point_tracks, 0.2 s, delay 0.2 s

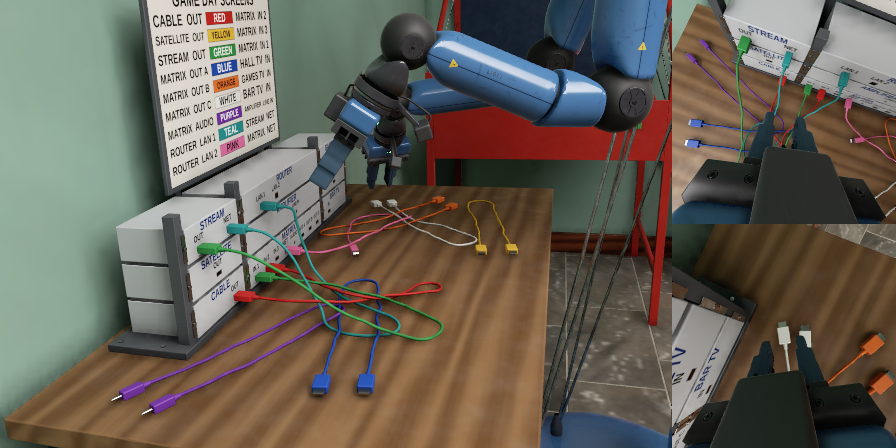R 101 -101 1556, -10 68 72, 95 -15 27, 32. L -18 -72 987, -52 78 35, 16 -31 94, 27. Base. Camera 446, -6 -95 -30
0: (386.7, 139.0, 1.469)
1: (368.0, 180.6, 1.549)
2: (389.1, 177.7, 1.563)
10: (366.5, 105.0, 0.945)
11: (325.5, 170.2, 1.009)
12: (319.8, 177.9, 0.965)
base: (0.000, 0.000, 0.000)

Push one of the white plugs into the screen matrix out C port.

0: (385.4, 145.9, 1.473)
1: (366.7, 187.3, 1.552)
2: (387.8, 184.6, 1.566)
10: (366.3, 84.2, 0.889)
11: (322.6, 155.0, 0.951)
12: (317.0, 162.4, 0.907)
